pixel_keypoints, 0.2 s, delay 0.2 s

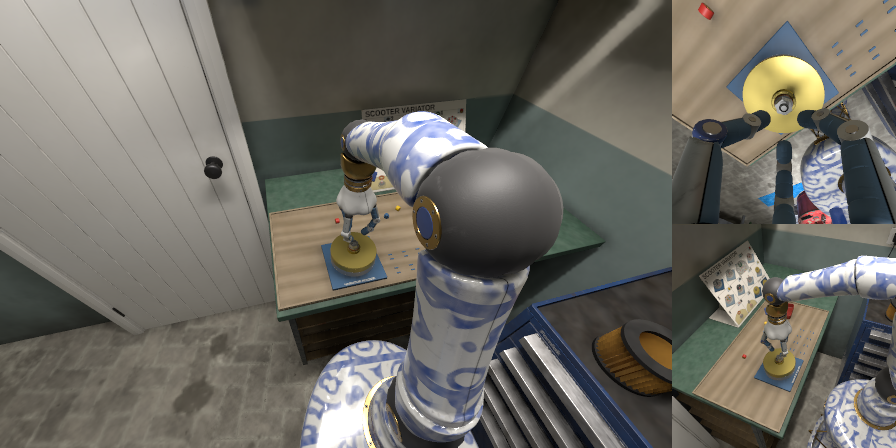R 48 17 660, 1 69 72, 53 61 -59, 33, tips 0 -25 146, 21 12 147, -21 13 147. Base. Head -8 47. Camera 645, 0 -69 -73

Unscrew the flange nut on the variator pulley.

R520464527513503530521527518t500500501i500500500m500500500 B500500500 E500500
